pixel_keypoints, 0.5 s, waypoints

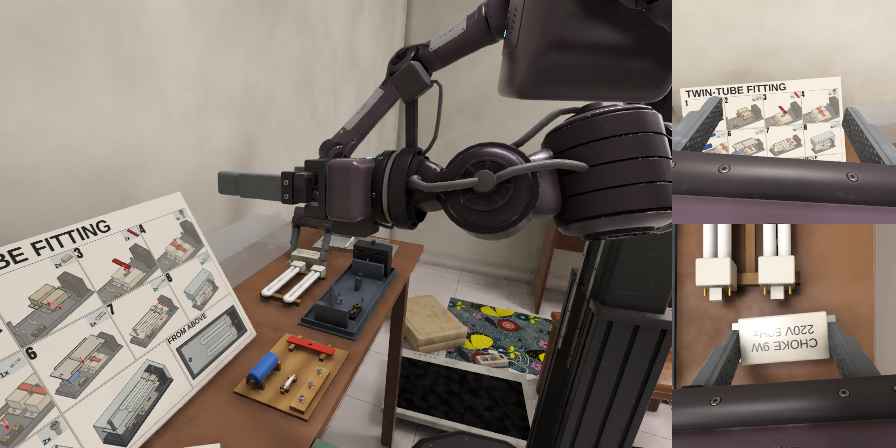R -76 80 1008, -20 97 -14, -94 -14 31, 76. L -65 -46 389, -88 -11 46, 47 -17 87, 110. Base. Camera 454, 2 -94 -35

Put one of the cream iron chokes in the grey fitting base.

R485464468488536471461527480 L546442498 B500500500
